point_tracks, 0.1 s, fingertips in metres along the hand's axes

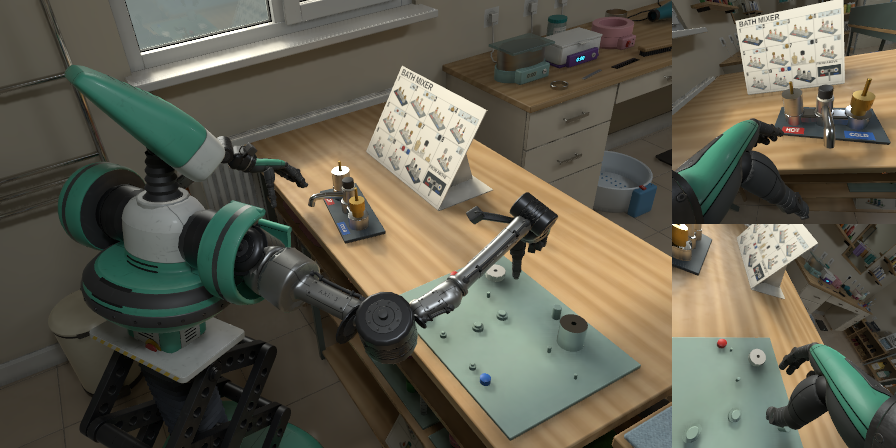R 380 78 1193, 9 81 58, 29 -58 76, 58, tips 15 10 125, 24 83 126, 7 83 126, -10 40 66, -22 39 59. L -134 -87 1615, 45 86 26, -69 51 -51, 96, tips 15 12 123, 21 -106 124, 4 -106 125, -13 -107 122, -28 -104 102. Base. Camera 927, -10 -81 -58
0: (521.5, 213.5, 1.123)
1: (515.1, 272.2, 1.163)
2: (516.7, 248.7, 1.223)
3 thumb: (0.015, 0.010, 0.125)
4 index: (0.024, 0.083, 0.126)
5 middle: (0.007, 0.083, 0.126)
6 ring: (-0.010, 0.040, 0.066)
7 little: (-0.022, 0.039, 0.059)
10: (267.8, 155.0, 1.583)
11: (272.7, 202.6, 1.585)
12: (302.5, 182.7, 1.644)
13 thumb: (0.015, 0.012, 0.123)
14 index: (0.021, -0.106, 0.124)
15 middle: (0.004, -0.106, 0.125)
16 ring: (-0.013, -0.107, 0.122)
17 little: (-0.028, -0.104, 0.102)
base: (0.000, 0.000, 0.000)

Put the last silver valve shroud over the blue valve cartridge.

0: (547.2, 227.2, 1.086)
1: (538.5, 287.5, 1.125)
2: (541.4, 263.1, 1.184)
6 ring: (-0.010, 0.041, 0.065)
7 little: (-0.021, 0.039, 0.059)
10: (267.7, 155.0, 1.583)
11: (272.6, 202.6, 1.585)
12: (302.5, 182.7, 1.644)
